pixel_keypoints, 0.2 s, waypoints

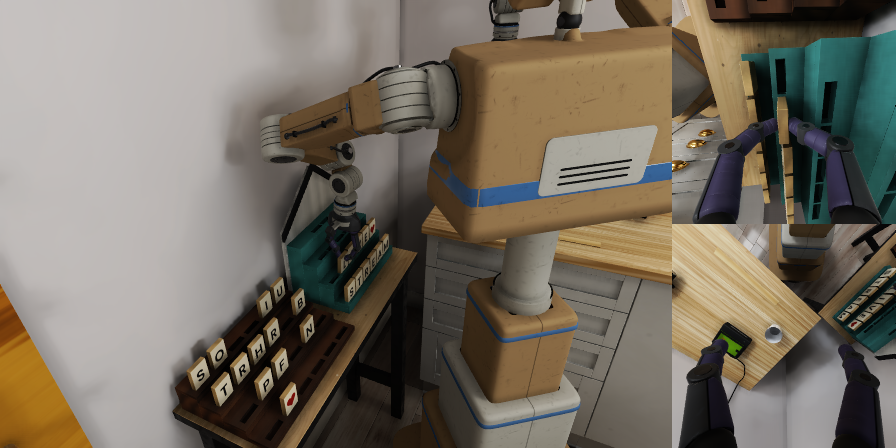R 431 -340 1188, 6 86 51, -98 14 -12, 126, tips 0 -74 146, 0 74 147. L 19 88 1255, -3 84 55, -88 -28 38, 7, tips 0 11 145, 0 -12 146. Base. Camera 1646, -6 -86 -51

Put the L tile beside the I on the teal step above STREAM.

R665238500685304500634313500 L507491500t500502500i500499500 B500500500
